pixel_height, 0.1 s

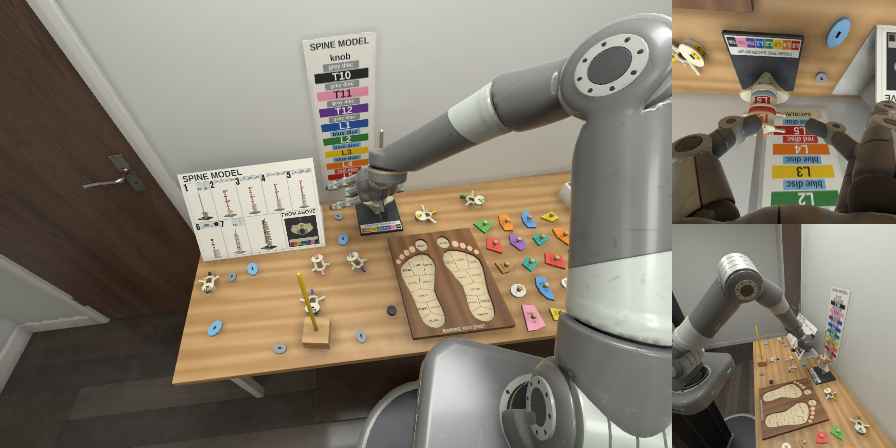R 52 683 671, -9 84 53, -99 -4 -11, 55, tips 0 -40 163, 30 119 162, 0 38 165, -30 124 158. Base. Camera 858, -6 77 63, 100 8 0

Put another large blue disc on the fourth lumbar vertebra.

R353201187490499498501t500500499i500505495m500500500r500500500
